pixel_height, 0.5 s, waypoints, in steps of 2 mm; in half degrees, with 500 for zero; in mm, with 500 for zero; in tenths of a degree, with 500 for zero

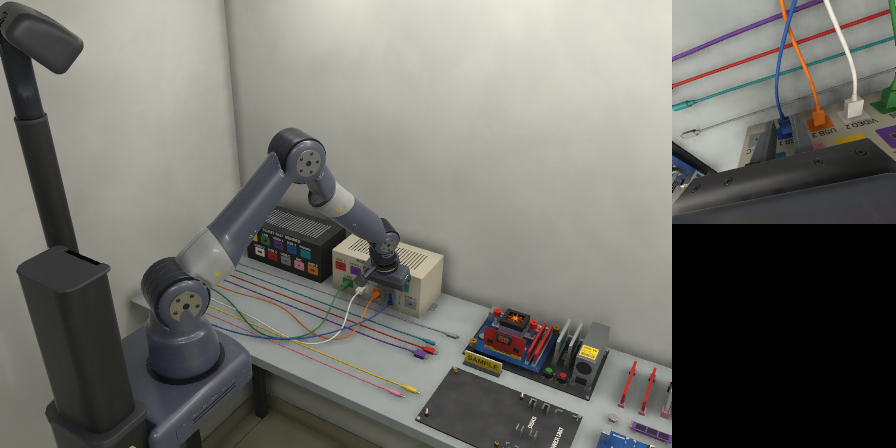R 133 971 1370, 14 97 22, -84 0 54, 23. Base. Camera 1825, 0 48 88, 100 1 0

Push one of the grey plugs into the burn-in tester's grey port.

R396293441500531500500
